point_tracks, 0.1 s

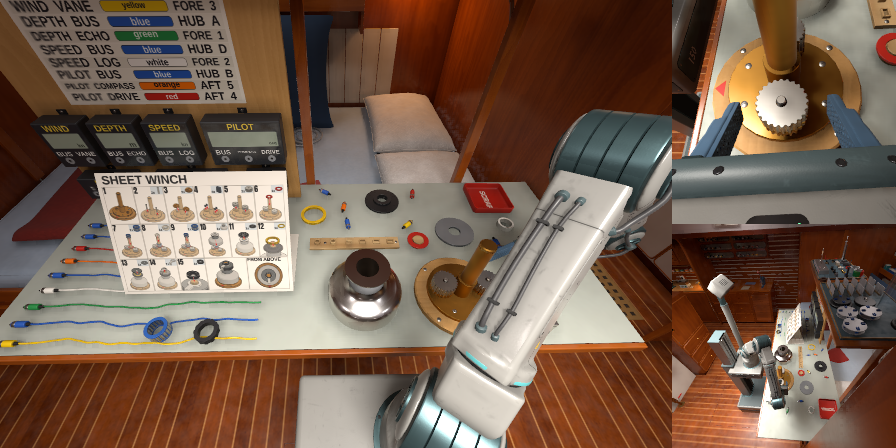R 374 115 653, -78 47 41, -9 -73 67, 80. Base. Head -1 47. Camera 646, 0 -68 -73
0: (555.2, 250.1, 0.604)
1: (508.9, 292.4, 0.619)
2: (488.0, 255.3, 0.686)
base: (0.000, 0.000, 0.000)
head: (-0.014, 0.823)

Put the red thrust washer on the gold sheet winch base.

0: (572.0, 233.5, 0.593)
1: (523.0, 276.2, 0.613)
2: (502.3, 240.4, 0.681)
